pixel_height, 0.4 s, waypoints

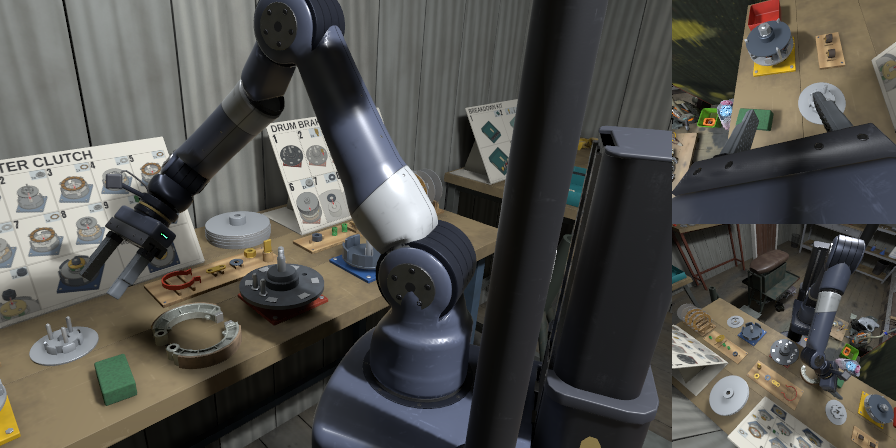R -367 387 676, -50 63 -60, -78 -2 62, 76. Base. Camera 517, 0 39 92, 100 -1 0

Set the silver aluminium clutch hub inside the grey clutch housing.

R074319043511515485500
